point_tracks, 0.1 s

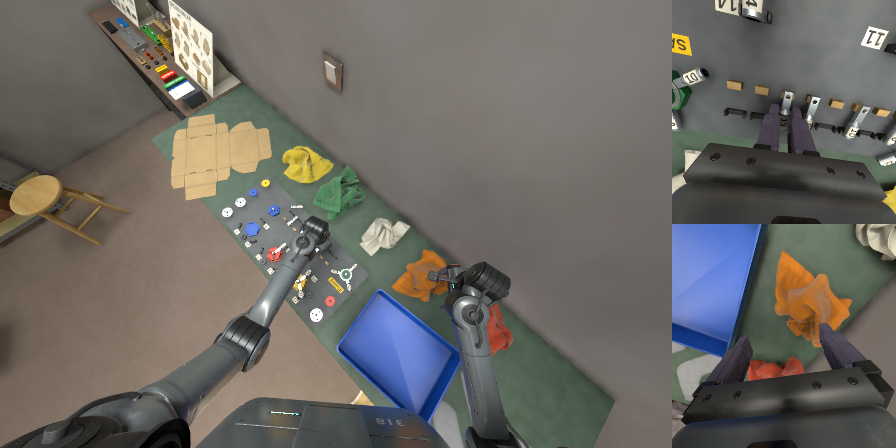R 339 205 698, 0 36 93, 7 -93 36, 94. L -64 91 920, 0 36 93, -70 -67 26, 17. Base. Camera 928, 0 -36 -93
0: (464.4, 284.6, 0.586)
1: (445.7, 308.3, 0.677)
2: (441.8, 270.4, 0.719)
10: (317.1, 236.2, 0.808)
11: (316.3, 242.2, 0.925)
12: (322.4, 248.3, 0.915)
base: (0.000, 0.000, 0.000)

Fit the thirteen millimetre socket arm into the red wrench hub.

10: (316.7, 235.6, 0.801)
11: (317.3, 243.0, 0.916)
12: (320.6, 246.5, 0.911)
